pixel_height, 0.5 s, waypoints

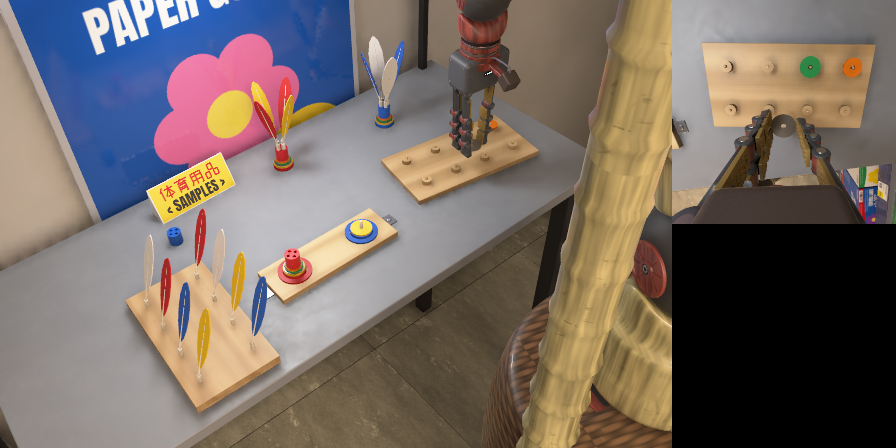R 192 789 1014, 0 100 1, 86 0 51, 32. Base. Camera 873, -5 70 72, 100 7 0

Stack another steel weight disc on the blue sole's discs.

R386174106499489500496 B500500500
